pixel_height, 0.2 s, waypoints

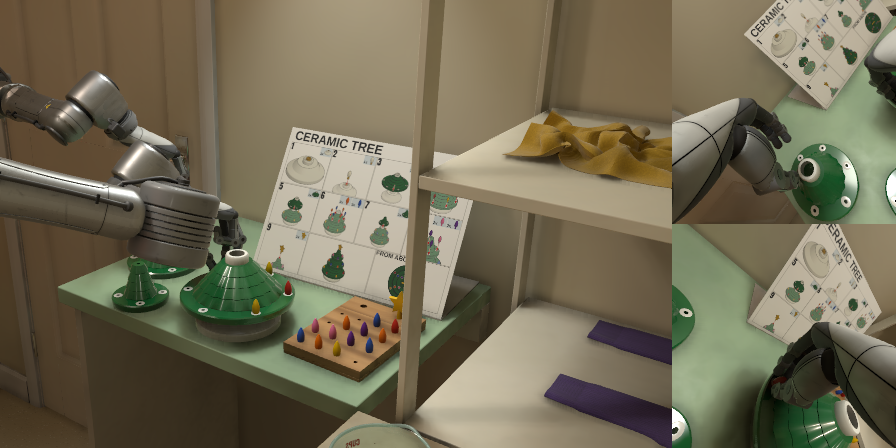R -199 575 1284, 19 98 -10, 79 -9 61, 12, tips 16 36 135, 25 63 136, 6 66 135, -11 46 62. L -336 503 1440, 0 100 0, -82 0 -57, 43, tips 14 -21 134, 26 -80 136, 7 -80 135, -11 -43 71. Base. Camera 655, 1 36 93, 100 -2 0

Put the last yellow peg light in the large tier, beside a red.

R219261079500500500501t499499500i501502500m500499500r500499506 L160194151500500500501t500500500i500499499m500500500r500500500 B500500500
